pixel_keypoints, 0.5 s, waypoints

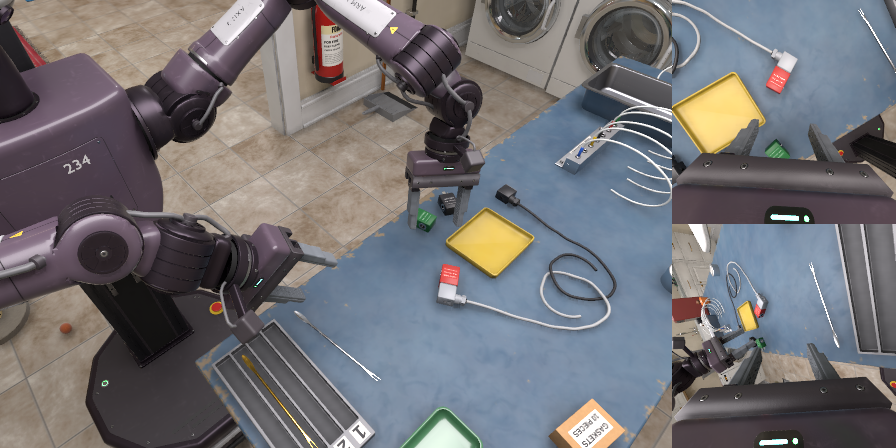R -34 75 618, 65 20 73, -61 71 35, 64. L 172 -8 763, -1 86 51, -99 6 -11, 71. Camera 642, -2 -67 -75

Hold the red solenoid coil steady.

R471595557556562500532605524 L624431481585528477634537455
